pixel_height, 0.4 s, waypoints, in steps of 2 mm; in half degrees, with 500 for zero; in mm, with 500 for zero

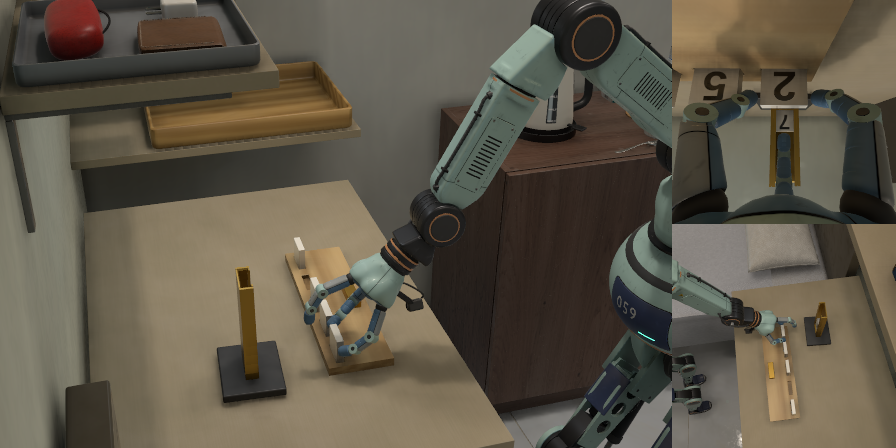R -15 843 1162, -67 72 -17, -14 -34 -93, 68, tips 0 -42 147, 37 21 147, -36 21 147. Camera 1729, 0 49 87, 100 1 0

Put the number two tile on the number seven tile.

R330328443500500500481t500510500i492495500m506497500
